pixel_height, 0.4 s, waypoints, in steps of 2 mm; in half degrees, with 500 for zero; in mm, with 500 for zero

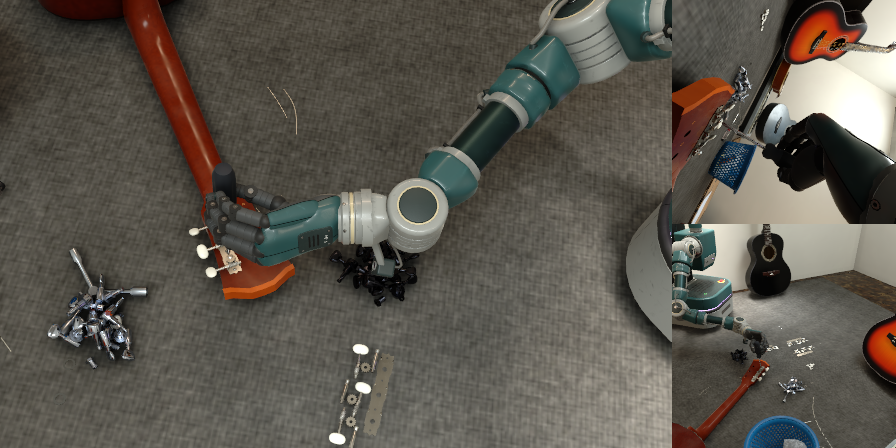R -61 843 459, -80 18 57, -59 -10 -80, 19, tips 4 28 123, 21 61 125, 4 63 126, -13 62 123, -27 63 109. Camera 1004, 7 88 46, 100 -8 0

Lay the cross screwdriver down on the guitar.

R221207082505554490485t505522494i500489496m500493497r501495498l500500500
